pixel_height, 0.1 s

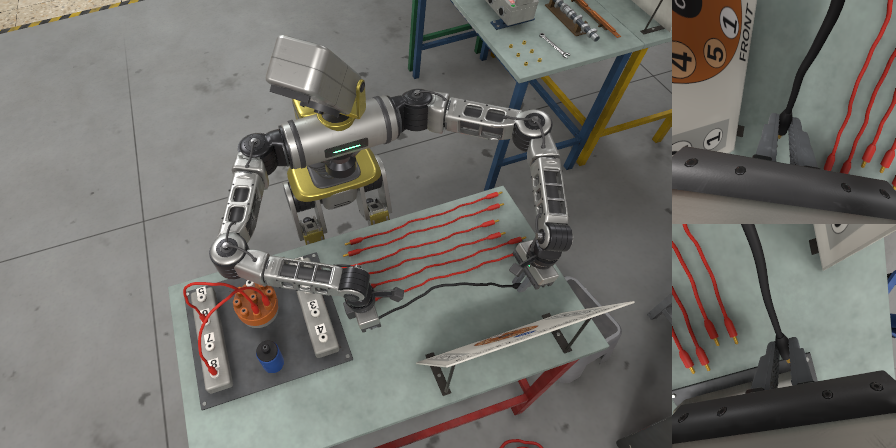R 11 1150 478, 17 99 0, 24 -4 -97, 14. L 403 1172 578, -15 99 -6, -31 1 95, 14. Base. Camera 1275, -6 83 56, 100 7 0

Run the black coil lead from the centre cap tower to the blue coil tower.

R360307167500506490486 L501284123495497509486 B500500500
